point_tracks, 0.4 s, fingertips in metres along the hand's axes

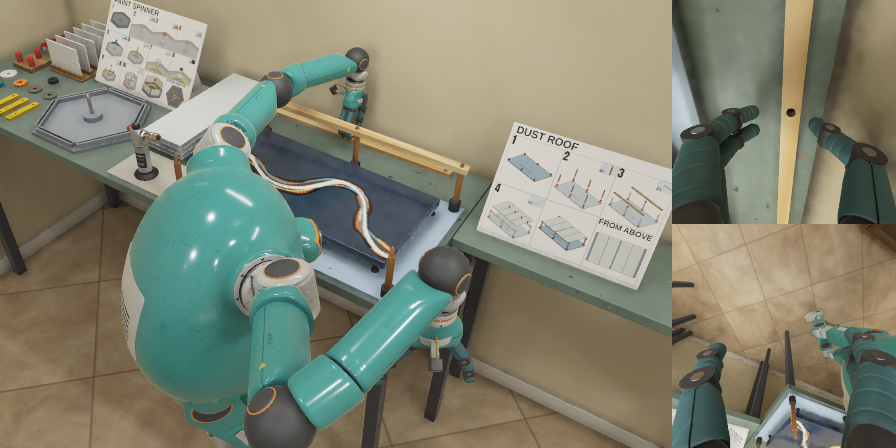R 142 243 1049, -3 76 65, -100 -3 -1, 126, tips 0 -75 146, 12 74 147, -12 74 147. L 51 -296 2016, -4 76 65, 53 -54 66, 54, tips 0 36 145, 12 -35 146, -12 -35 147. Base. Camera 2000, 3 -76 -65
0: (432.5, 324.3, 0.971)
1: (467.5, 374.0, 1.050)
2: (377.8, 371.1, 1.048)
3 thumb: (0.000, -0.075, 0.146)
4 index: (0.012, 0.074, 0.147)
5 middle: (-0.012, 0.074, 0.147)
10: (353.7, 94.2, 1.938)
11: (357.5, 123.2, 2.041)
12: (345.3, 133.6, 1.992)
13 thumb: (0.000, 0.036, 0.145)
14 index: (0.012, -0.035, 0.146)
15 middle: (-0.012, -0.035, 0.147)
base: (0.000, 0.000, 0.000)

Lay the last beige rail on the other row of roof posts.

0: (432.7, 324.3, 0.971)
1: (467.7, 374.0, 1.050)
2: (378.0, 371.1, 1.048)
4 index: (0.012, 0.074, 0.146)
5 middle: (-0.012, 0.073, 0.146)
10: (353.0, 104.1, 1.962)
11: (356.8, 132.2, 2.064)
12: (344.8, 142.9, 2.015)
13 thumb: (0.000, 0.037, 0.145)
14 index: (0.012, -0.035, 0.147)
